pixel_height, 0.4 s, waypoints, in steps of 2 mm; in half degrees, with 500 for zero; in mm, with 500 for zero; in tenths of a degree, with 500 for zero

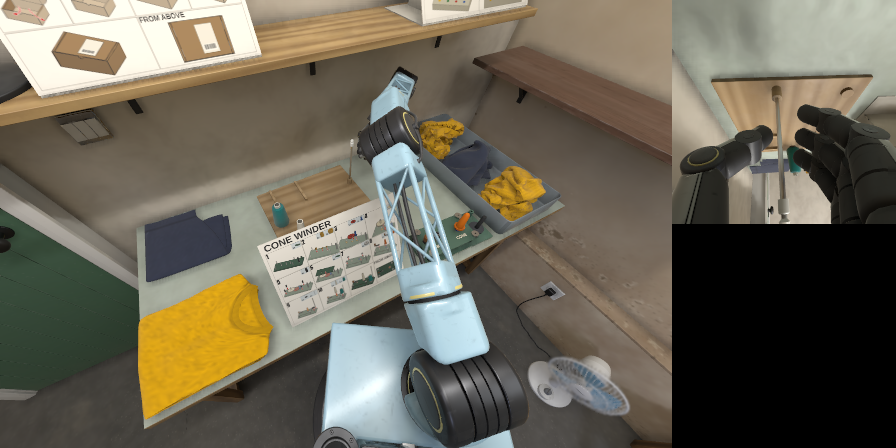R 117 655 850, -44 83 -34, 47 -11 -87, 25, tips 0 -25 176, 30 24 178, 0 23 178, -30 23 178. Base. Camera 1596, 0 81 59, 100 0 0

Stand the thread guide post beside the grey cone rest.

R351155469500500500499t500500500i500500500m500500500r500500500 B500500500
